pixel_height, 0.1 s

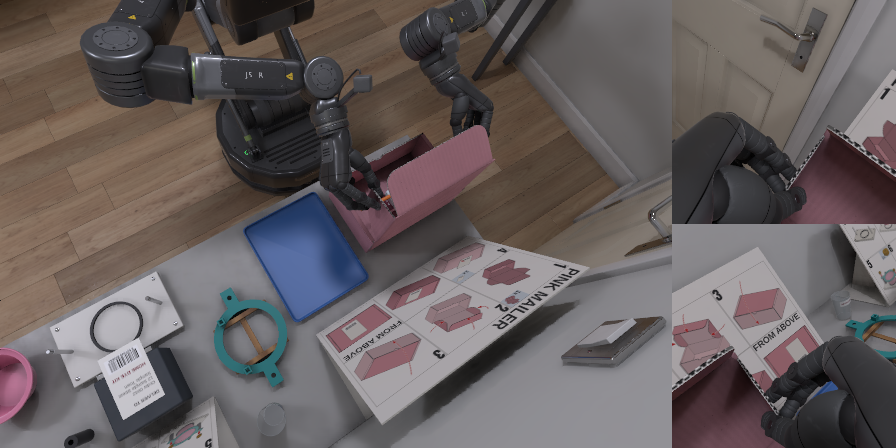R 131 653 265, 74 57 -36, -43 -1 -90, 4, tips 20 39 124, 26 61 128, 6 54 125, -10 42 56, -22 42 51. L 316 651 376, -2 57 -82, -100 1 3, 5, tips 20 -40 124, 20 -62 127, 3 -58 126, -12 -52 121, -27 -51 109. Base. Camera 851, 9 95 31, 100 -9 0

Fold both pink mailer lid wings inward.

R378193196501496500496t495512496i496481494m500497498r500500500l500500500 L459150197500505501495t493490496i500516495m501508497r500500499l500500500 B500500500
